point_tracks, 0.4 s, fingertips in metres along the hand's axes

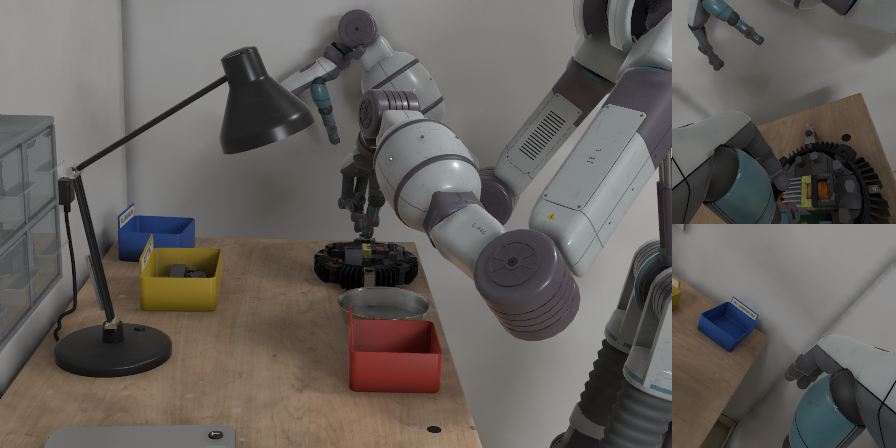R -75 -185 2020, -3 96 27, -100 -2 -2, 119, tips 21 -14 152, 30 130 154, 6 130 155. L 49 2 1742, -4 96 27, 42 26 -87, 7, tips 22 -39 153, 24 -77 155, 9 -54 92. Base. Camera 567, 3 -96 -27
0: (300.5, 77.7, 1.987)
1: (332.4, 135.8, 2.021)
2: (266.4, 134.0, 2.018)
3 thumb: (0.021, -0.014, 0.152)
4 index: (0.030, 0.130, 0.154)
5 middle: (0.006, 0.130, 0.155)
10: (364.9, 159.0, 1.710)
11: (365.2, 225.8, 1.731)
12: (358.6, 222.0, 1.754)
13 thumb: (0.022, -0.039, 0.153)
14 index: (0.024, -0.077, 0.155)
15 middle: (0.009, -0.054, 0.092)
base: (0.000, 0.000, 0.000)

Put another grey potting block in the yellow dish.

0: (300.4, 77.9, 1.988)
1: (332.4, 135.9, 2.021)
2: (266.4, 134.3, 2.019)
10: (394.1, 161.3, 1.728)
11: (392.7, 227.4, 1.747)
12: (389.8, 223.4, 1.773)
14 index: (0.023, -0.077, 0.155)
